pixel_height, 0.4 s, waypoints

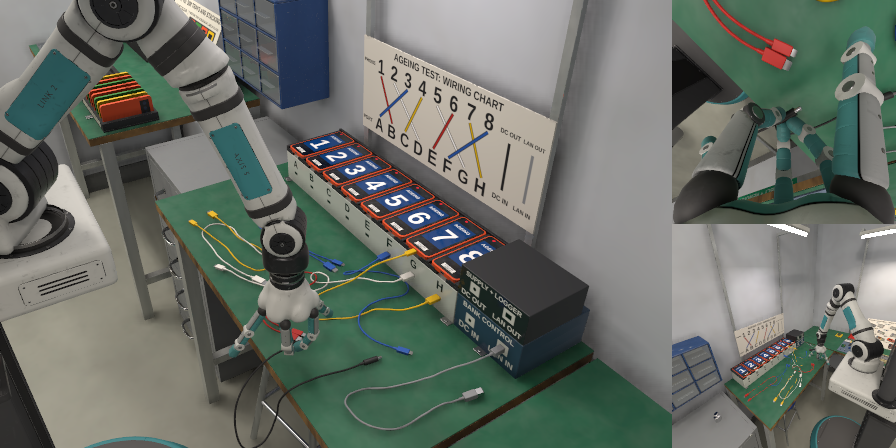R -89 809 795, 0 100 -1, 53 0 -85, 6, tips 0 -10 146, 98 -32 141, 7 9 146, -7 9 146, -100 -32 140. Base. Camera 861, -1 57 82, 100 1 0

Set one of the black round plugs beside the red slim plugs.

R317337032500500500499t502524482i502499499m494481487r505482488l500500500
